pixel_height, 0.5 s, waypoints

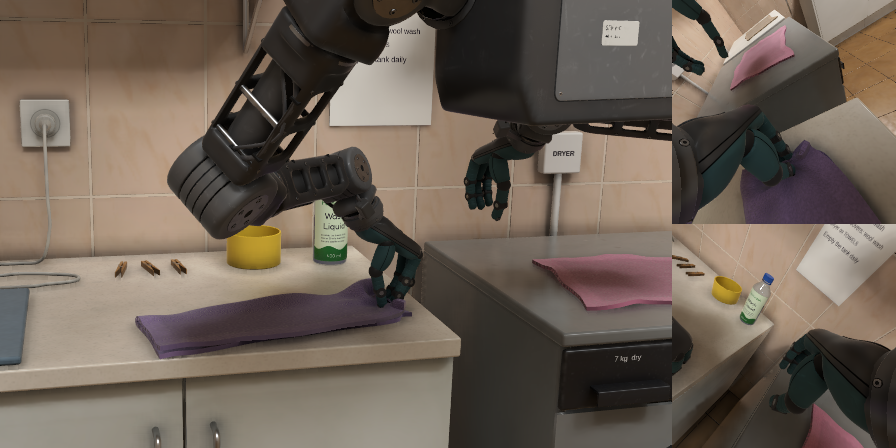R 257 314 1539, -4 99 9, -44 -10 89, 44, tips 15 18 124, 21 76 125, 4 76 125, -12 77 122. L 102 446 1429, -6 100 -5, -90 -8 -43, 3, tips 15 -28 124, 21 -44 123, 4 -47 125, -13 -47 121. Base. Camera 463, 1 22 98, 100 -3 0

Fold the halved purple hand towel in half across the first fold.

R486206148500500500499t500500500r500500500 L390292029501500498497t506457480i497520489m501512493r500500500 B500500500
